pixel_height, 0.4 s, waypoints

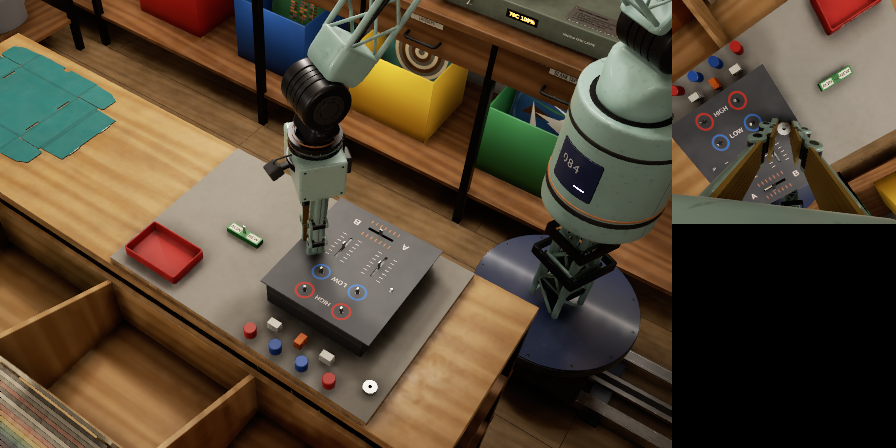R -4 1055 898, 0 100 0, -27 0 96, 24. Base. Camera 1154, 3 75 66, 100 -4 0

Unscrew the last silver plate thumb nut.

R312236099500562500515 B500500500
